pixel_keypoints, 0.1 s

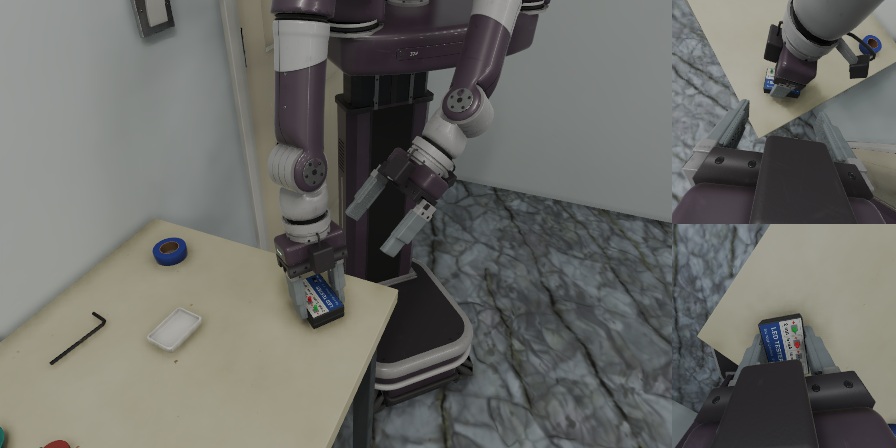R -26 120 724, 11 88 46, -88 31 -37, 54. L 56 6 716, -61 78 17, -48 -53 70, 94. Camera 559, -1 -79 -61

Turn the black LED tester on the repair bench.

R472513501508596505456628496 L584413499
